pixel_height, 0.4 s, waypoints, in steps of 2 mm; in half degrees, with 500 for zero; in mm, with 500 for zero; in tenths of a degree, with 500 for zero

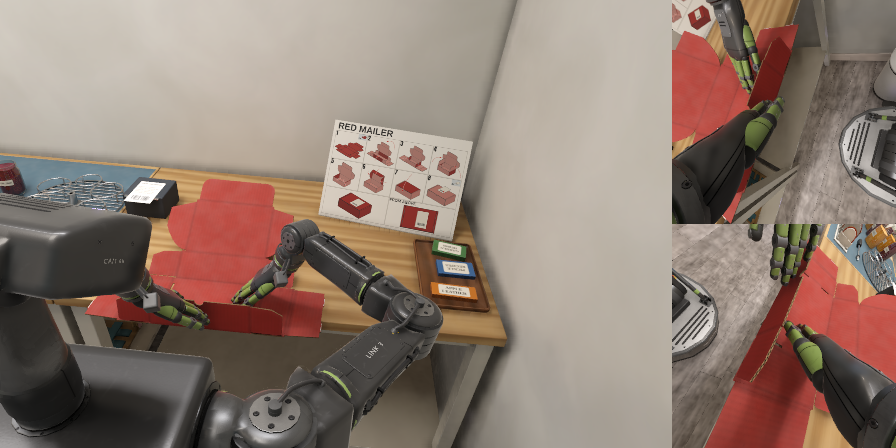R -88 750 711, 25 97 -3, -95 25 20, 30, tips 55 104 74, 26 143 97, 3 154 101, -18 146 97, -39 119 90. L -302 702 567, -22 95 -24, -65 -32 -69, 30, tips 56 -104 74, 27 -143 97, 4 -154 102, -16 -143 100, -40 -123 82. Base. Camera 1587, 4 57 82, 100 -7 0

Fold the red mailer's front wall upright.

R277314412496499491485t500500500i500500500m507479518r500501500l499504495 L150337457494495507499t500500500i500500500m499501500r498498496l500499502 B500500500
